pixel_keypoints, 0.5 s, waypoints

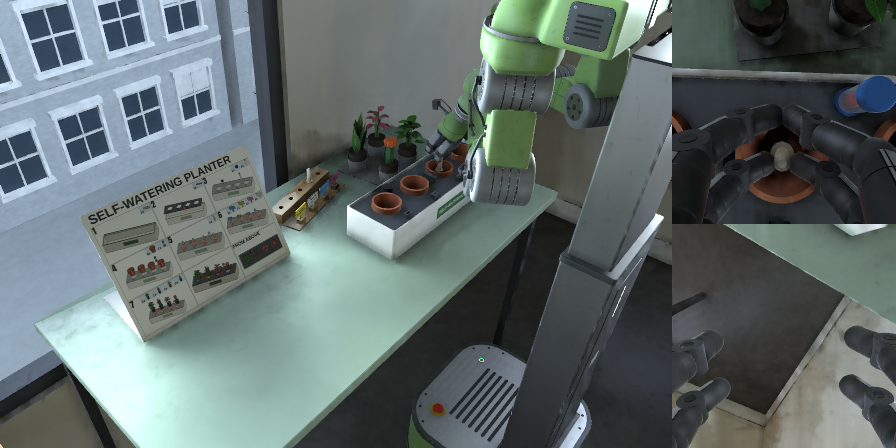R 490 -398 1729, 1 79 61, -98 -12 18, 77, tips 18 -46 147, 18 47 147, -18 47 147, -18 -47 147. L 286 -200 1568, -31 55 78, 68 -45 58, 0, tips 18 5 146, 18 -8 146, -18 -13 146, -18 11 147. Base. Camera 1744, 0 -79 -61

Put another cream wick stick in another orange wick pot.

R662253500670310500641307499t500500500i500500500m500500500r500500500 L618363511600404510596408511t500501499i500500499m500503499r500497499 B500500500
